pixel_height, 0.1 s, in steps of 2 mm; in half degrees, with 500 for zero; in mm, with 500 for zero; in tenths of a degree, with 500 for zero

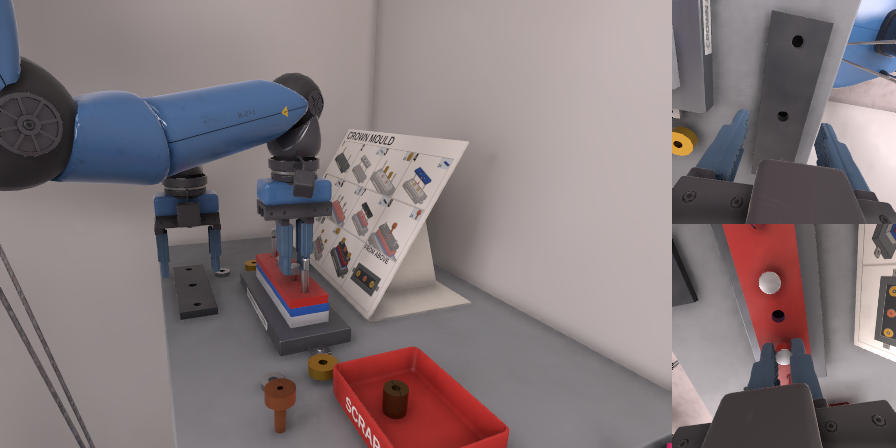R -54 211 569, 0 100 0, 92 0 40, 16. L -236 252 655, 0 100 0, -92 0 -40, 68. Base. Camera 1159, 1 26 97, 100 -3 0

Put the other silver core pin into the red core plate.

R293263473500500500490 L190265453 B500500500
